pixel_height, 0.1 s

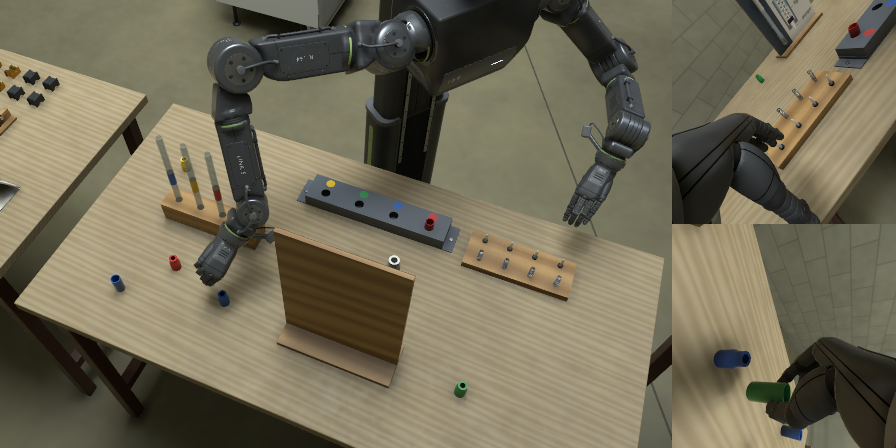R -282 1205 710, -53 84 15, -27 0 -96, 8, tips 12 24 104, 13 53 105, 6 37 57, -8 34 51, -17 33 46. L 558 1175 880, 0 100 0, 61 0 79, 81, tips 13 10 103, 18 -89 104, 3 -90 105, -11 -90 102, -24 -88 86. Base. Camera 1287, 0 82 57, 100 0 0

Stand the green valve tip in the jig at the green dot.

R227267087500475500492t501512497i502489497m500500498r499500499l500500498 L576204112 B500500500
